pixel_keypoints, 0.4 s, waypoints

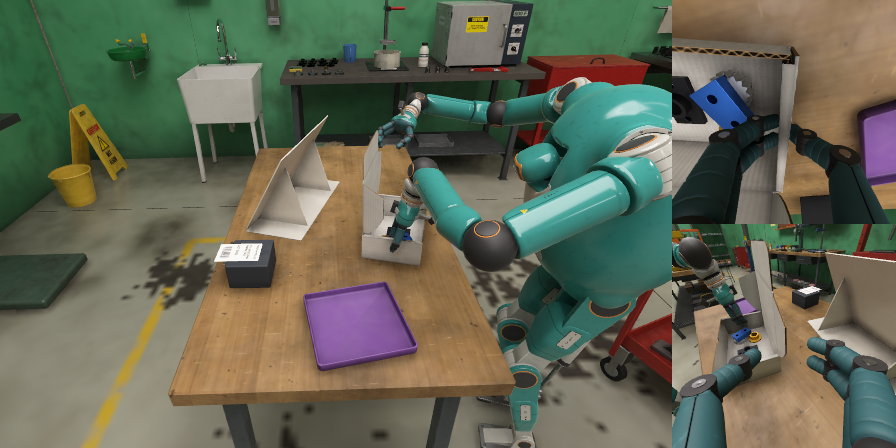R 183 -272 1315, -49 74 -47, -85 -27 46, 50, tips 0 -34 146, 12 33 146, -12 33 147. L 160 58 1081, -22 79 57, -24 53 -82, 4, tips 0 10 145, 12 -11 147, -12 -11 147. Base. Camera 1495, -2 -84 -54

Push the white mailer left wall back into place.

R567346500562381500544376500t500500500i500500500m500500500 L570478499556535496557524503t500504500i500496500m500496500 B500500500
